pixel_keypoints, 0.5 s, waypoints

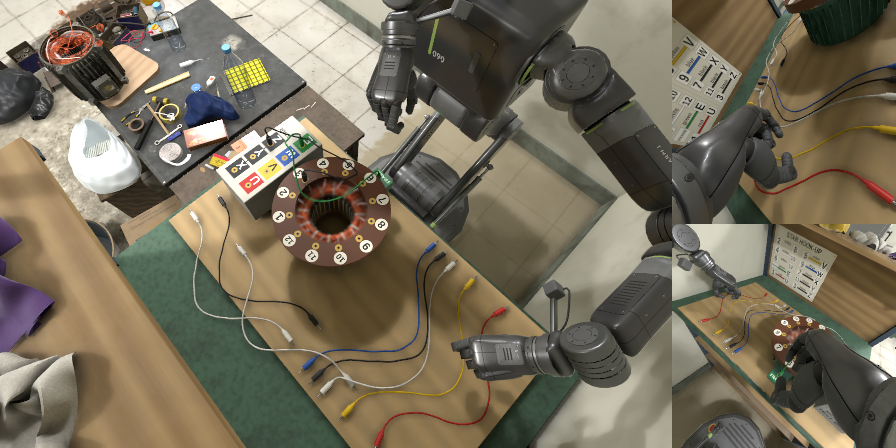R 137 -204 676, 32 49 81, -47 82 -31, 15, tips 17 26 107, 17 68 108, 6 44 74, -10 41 66, -22 39 59. L 284 254 694, 2 37 93, 100 -2 -1, 14, tips 17 -26 106, 17 -68 107, 6 -44 74, -10 -41 66, -21 -39 60. Base. Camera 832, -2 -37 -93

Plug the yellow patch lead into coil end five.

R555270500570339499564354501t500499500i500501500m500500500r500500500l500500499 L662683507647686506627686506t500500500i500500500m500500500r500500500l500500500 B500500500
